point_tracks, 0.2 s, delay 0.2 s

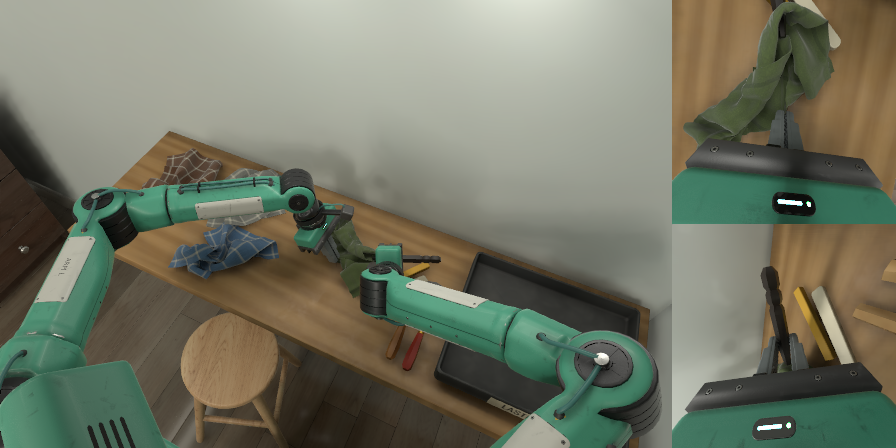R 135 78 1009, 27 -20 94, 6 98 19, 17. L -7 74 1071, 35 68 65, -47 72 -51, 2. Base. Camera 927, 0 -60 -80
0: (387.2, 275.4, 0.897)
1: (396.0, 250.1, 1.006)
2: (396.7, 266.5, 1.013)
10: (312.5, 219.4, 0.994)
11: (329.9, 258.4, 1.065)
12: (334.4, 251.2, 1.077)
base: (0.000, 0.000, 0.000)

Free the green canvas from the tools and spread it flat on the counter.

0: (387.6, 275.4, 0.896)
1: (396.8, 253.9, 1.007)
2: (397.1, 262.7, 1.011)
10: (311.2, 219.3, 0.995)
11: (328.6, 258.0, 1.067)
12: (332.8, 251.2, 1.078)
